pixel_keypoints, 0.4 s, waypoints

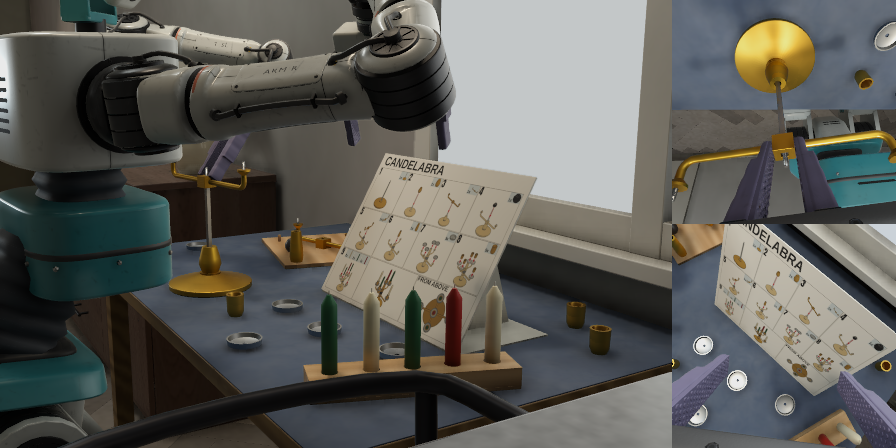R 89 -126 1119, 17 83 52, 90 8 -42, 128. L -230 -94 1433, -45 86 -23, 66 15 -74, 25. Base. Camera 401, 0 -98 -19

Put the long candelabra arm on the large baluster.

L407389508379470514374467501 B500500500
